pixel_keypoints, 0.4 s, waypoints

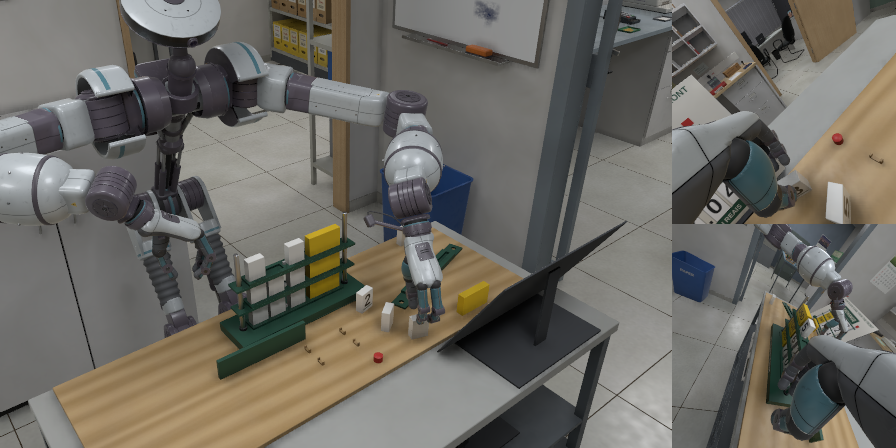R -334 101 1412, 1 86 51, 95 -17 26, 32, tips 21 32 153, 29 84 155, 5 84 154. L 186 192 1439, 1 86 51, -33 -48 82, 33, tips 21 -31 153, 29 -85 155, 5 -85 155. Base. Camera 988, 0 -86 -51

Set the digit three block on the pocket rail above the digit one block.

R342497500339570501360564499t500499500i500500500m500500500 L583578511576633508584650514t500495500i500505500m501506500 B500500500
